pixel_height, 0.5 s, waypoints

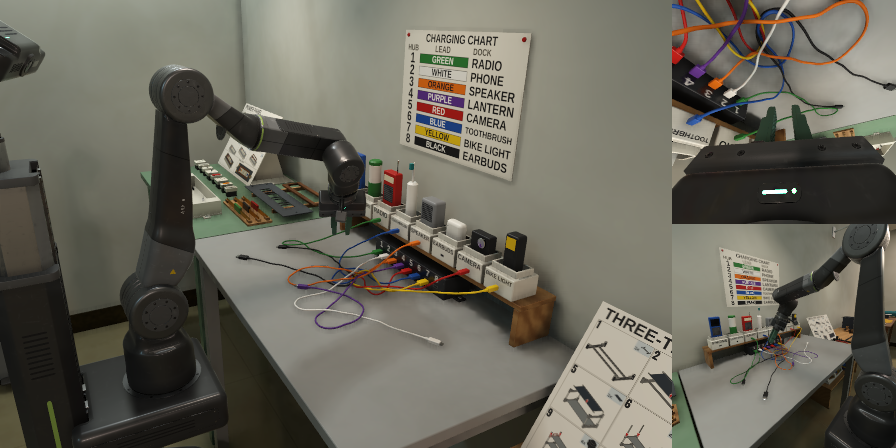R 18 490 1251, -1 88 47, -100 1 -4, 22. Base. Camera 610, 0 36 93, 100 -1 0

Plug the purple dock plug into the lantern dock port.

R322247089500421500500 B500500500
